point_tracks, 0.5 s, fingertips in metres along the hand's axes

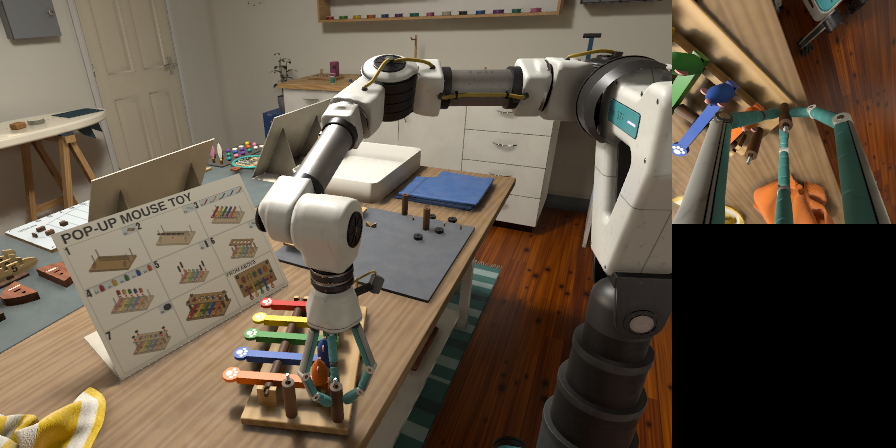R 1 267 692, 3 91 41, 12 40 -91, 18, tips 0 -13 199, 13 9 200, -14 8 200. Base. Camera 612, -4 -90 -44
0: (333.3, 330.3, 0.643)
1: (334.4, 383.3, 0.709)
2: (337.2, 401.4, 0.675)
3 thumb: (0.000, -0.013, 0.199)
4 index: (0.013, 0.009, 0.200)
5 middle: (-0.014, 0.008, 0.200)
base: (0.000, 0.000, 0.000)

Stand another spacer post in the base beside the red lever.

0: (334.8, 269.7, 0.617)
1: (335.2, 327.9, 0.689)
2: (339.4, 349.7, 0.642)
3 thumb: (0.000, -0.021, 0.199)
4 index: (0.019, 0.012, 0.199)
5 middle: (-0.020, 0.011, 0.199)
